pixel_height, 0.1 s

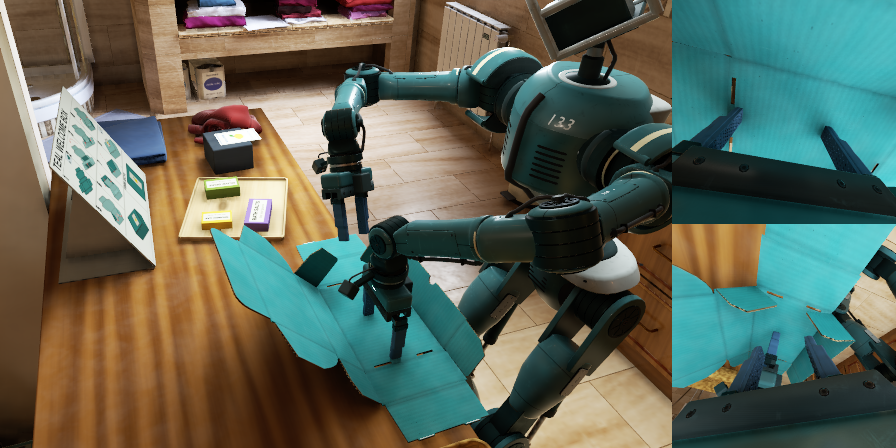R 53 651 959, 15 90 -41, 61 24 75, 57. L 106 763 802, -1 100 0, -36 0 93, 110. Base. Camera 778, 1 55 83, 100 -3 0

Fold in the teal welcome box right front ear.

R344231128521518496521 L382332007500500499501 B500500500
